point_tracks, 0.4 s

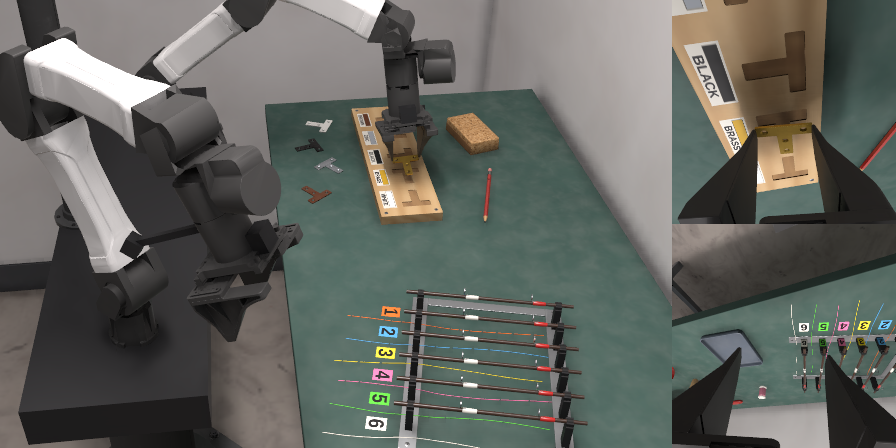R -116 108 1055, 40 81 43, 32 -56 76, 75. L 129 -134 1626, 12 91 39, 99 -14 4, 49. Camera 918, 0 -80 -60
0: (194.1, 232.4, 1.003)
1: (223.9, 337.6, 1.019)
2: (255.2, 287.5, 1.091)
10: (398.4, 89.6, 1.579)
11: (422.0, 149.3, 1.627)
12: (385.9, 154.4, 1.625)

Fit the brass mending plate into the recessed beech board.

10: (399.0, 92.2, 1.582)
11: (421.6, 151.8, 1.630)
12: (387.8, 156.6, 1.628)
